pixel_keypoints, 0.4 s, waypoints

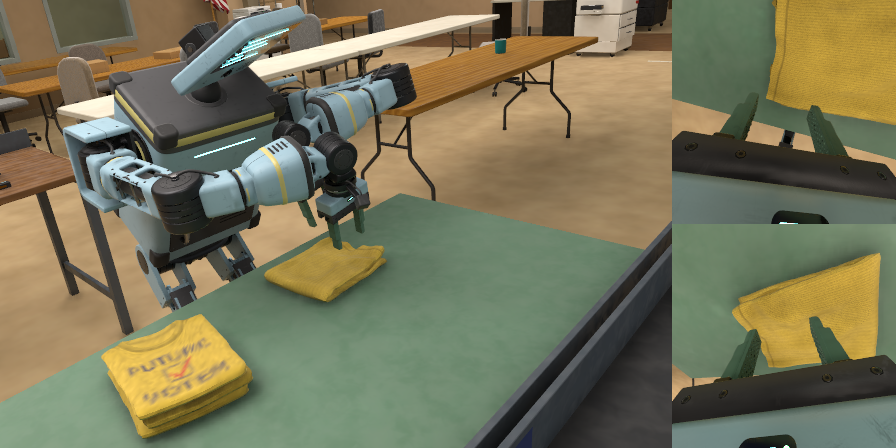R 28 25 1270, 14 80 59, -71 50 -50, 60. L -34 -25 1398, 32 82 47, -68 55 -48, 61. Base. Camera 1453, -10 -91 -41

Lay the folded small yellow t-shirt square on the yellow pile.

R469468437488532437459555430 L419439436418523427446501434 B500500500
